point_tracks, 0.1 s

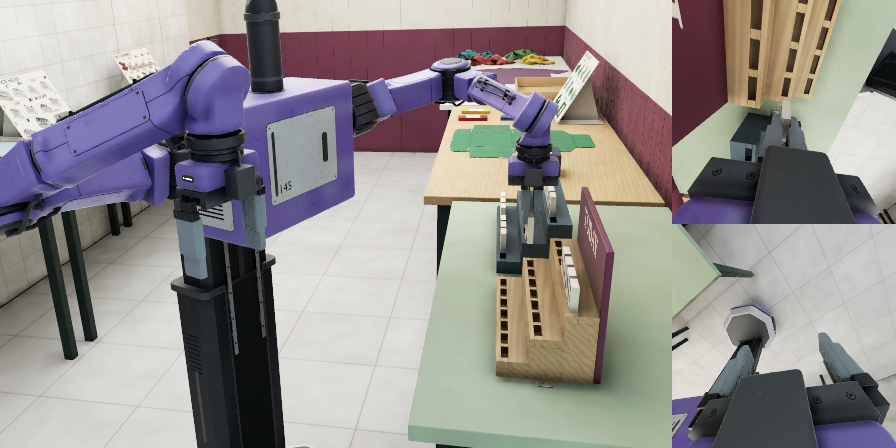R -136 35 849, 4 94 34, -58 30 -75, 94. L 399 -15 1398, 6 94 34, -97 -2 22, 11. Base. Camera 648, -4 -94 -34
0: (216.2, 157.6, 0.808)
1: (256.6, 237.0, 0.892)
2: (191.8, 267.3, 0.806)
10: (532.3, 158.9, 1.357)
11: (522.0, 215.5, 1.401)
12: (537.6, 215.8, 1.395)
base: (0.000, 0.000, 0.000)

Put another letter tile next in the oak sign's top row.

0: (216.2, 157.5, 0.808)
1: (256.7, 236.8, 0.892)
2: (191.9, 267.3, 0.806)
10: (544.8, 156.4, 1.295)
11: (539.5, 216.8, 1.334)
12: (550.2, 216.6, 1.329)
